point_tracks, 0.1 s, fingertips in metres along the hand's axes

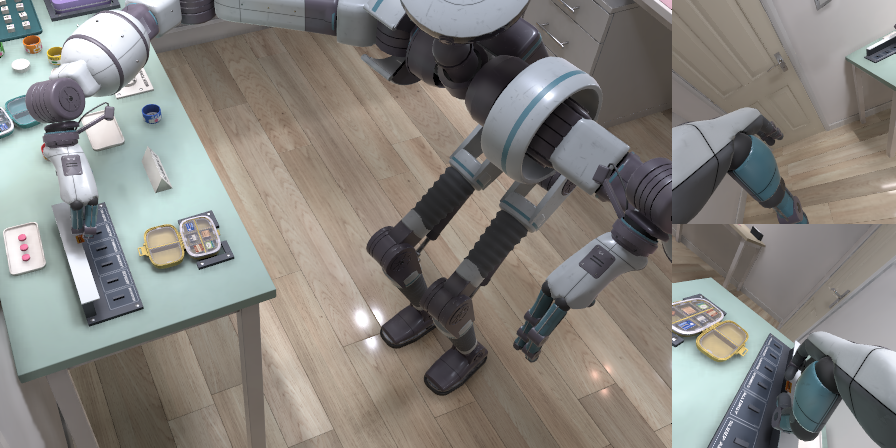R -501 4 1578, -15 74 65, 37 65 -66, 13, tips 24 35 133, 26 82 135, 8 54 93. L 336 147 1203, -4 67 74, 79 -44 44, 119, tips 21 14 152, 30 -130 154, 6 -130 154. Base. Camera 2066, 4 -67 -74
0: (79.2, 178.1, 1.499)
1: (81.6, 219.8, 1.588)
2: (84.2, 230.5, 1.567)
3 thumb: (0.024, 0.035, 0.133)
4 index: (0.026, 0.082, 0.135)
5 middle: (0.008, 0.054, 0.093)
10: (578.5, 270.6, 1.113)
11: (586.7, 297.9, 1.233)
12: (525.8, 342.9, 1.172)
13 thumb: (0.021, 0.014, 0.152)
14 index: (0.030, -0.130, 0.154)
15 middle: (0.006, -0.130, 0.154)
base: (0.000, 0.000, 0.000)

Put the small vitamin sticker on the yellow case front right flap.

0: (80.2, 185.2, 1.495)
1: (82.6, 227.1, 1.583)
2: (84.9, 236.8, 1.564)
3 thumb: (0.024, 0.039, 0.132)
4 index: (0.026, 0.079, 0.134)
10: (578.6, 270.6, 1.113)
11: (586.7, 297.8, 1.233)
12: (525.9, 342.9, 1.172)
